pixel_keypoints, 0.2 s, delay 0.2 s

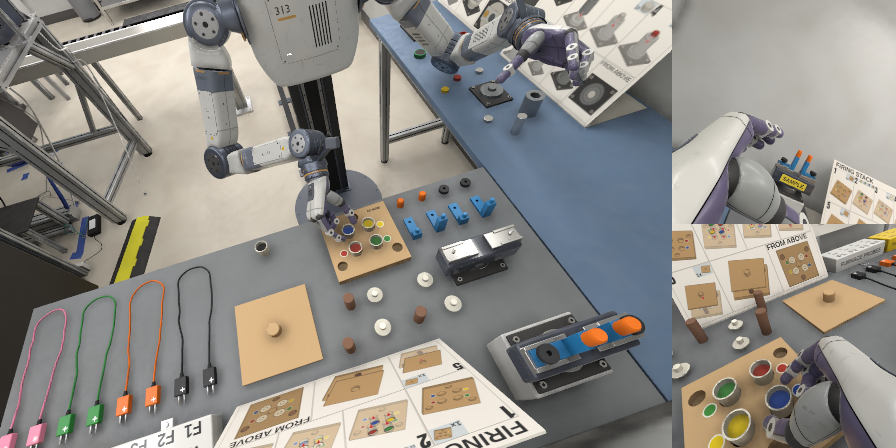R 26 11 734, 70 63 32, -50 77 -41, 24, tips 15 20 124, 15 73 125, 7 44 72, -9 40 63, -22 40 57. L 360 -272 547, -54 82 -21, -62 -22 75, 96, tips 15 12 123, 21 -106 124, 4 -106 125, -13 -107 122, -28 -104 102. Base. Camera 665, -13 -53 -84

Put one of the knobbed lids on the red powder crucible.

R483464432528499440519526432t500499500i500500500m500500501r500500502l500500501 L723206500 B500500500
